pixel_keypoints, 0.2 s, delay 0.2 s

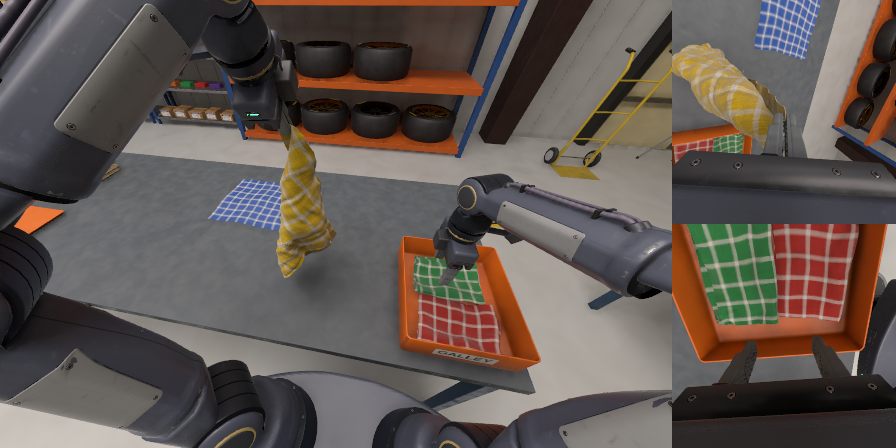R 262 106 553, -1 70 71, -18 70 -69, 66. L -90 -172 392, 10 18 98, 6 -98 18, 3. Base. Head 10 45. Camera 1469, 0 -71 -71

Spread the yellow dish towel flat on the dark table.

R624514500 L417263501449346499448359502 B500500500 E500500
